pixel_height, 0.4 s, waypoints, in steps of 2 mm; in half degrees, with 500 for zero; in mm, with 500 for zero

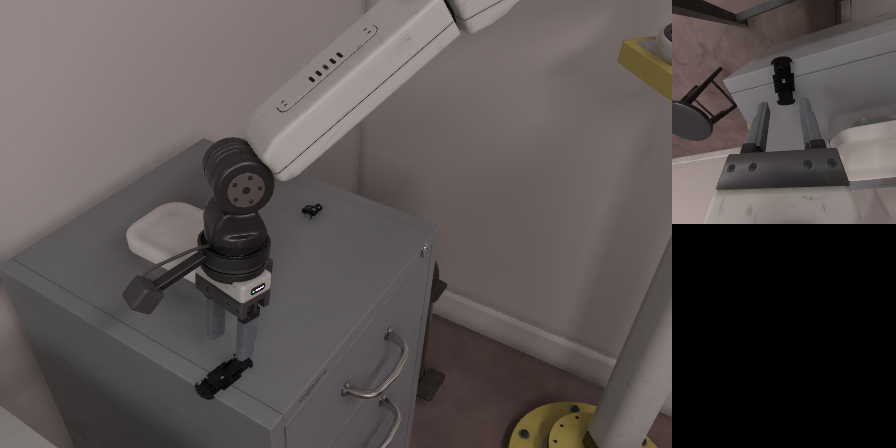R -107 500 448, -11 99 -13, -76 0 65, 34. Camera 1332, 1 61 79, 100 -1 0

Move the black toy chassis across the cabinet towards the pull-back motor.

R229360398500502500500
